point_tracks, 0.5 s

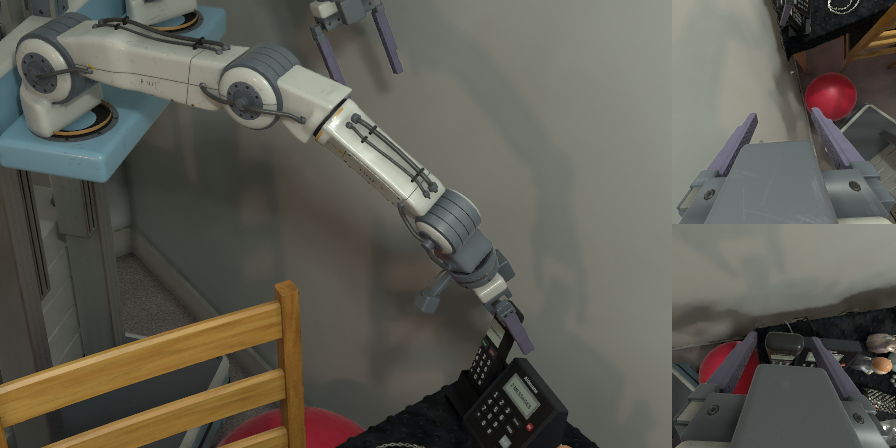R 246 144 1433, 43 61 67, 38 55 -75, 79. L 51 -216 1502, 36 83 43, -85 48 -22, 80. Camera 1085, 3 -81 -58
0: (479.8, 276.3, 1.353)
1: (491.1, 303.5, 1.470)
2: (526.5, 346.7, 1.396)
10: (340.6, 3.5, 1.451)
11: (340.6, 92.9, 1.491)
12: (397.2, 63.2, 1.513)

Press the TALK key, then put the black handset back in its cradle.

0: (474.9, 268.8, 1.341)
1: (486.4, 296.6, 1.458)
2: (522.4, 340.2, 1.384)
10: (340.6, 3.4, 1.451)
11: (340.6, 92.9, 1.491)
12: (397.2, 63.2, 1.513)
